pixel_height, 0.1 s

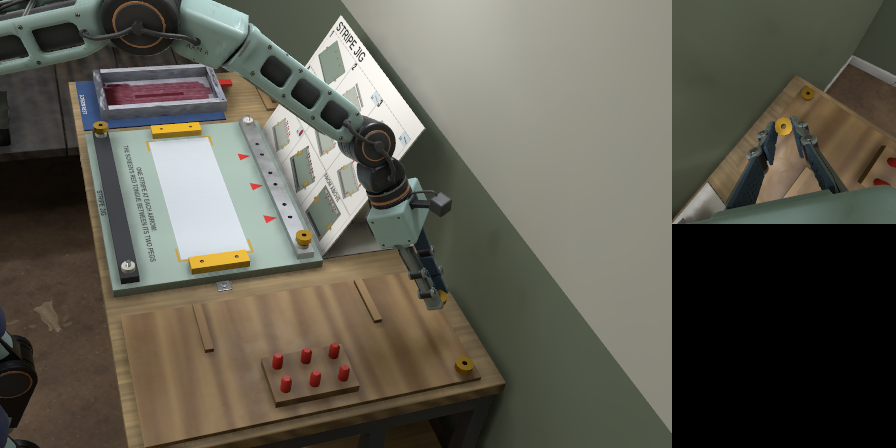R 256 849 897, 51 85 -16, -31 1 -95, 26. Base. Camera 943, 7 63 77, 99 -12 0

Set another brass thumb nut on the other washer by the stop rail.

R406271101499495501474 B500500500
